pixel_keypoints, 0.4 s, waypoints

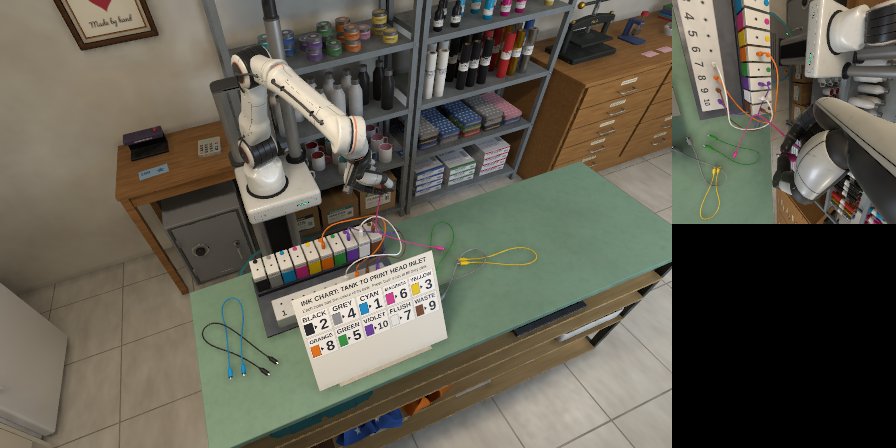R 148 -96 1105, 78 35 51, -55 -1 84, 0, tips 23 53 155, 26 80 158, 9 64 89, -14 62 79, -32 59 72. Base. Camera 1960, -7 -68 -73

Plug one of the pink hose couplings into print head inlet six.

R545393503576419506572424503t504525486i504478486m500500499r500500499l501500500 B500500500
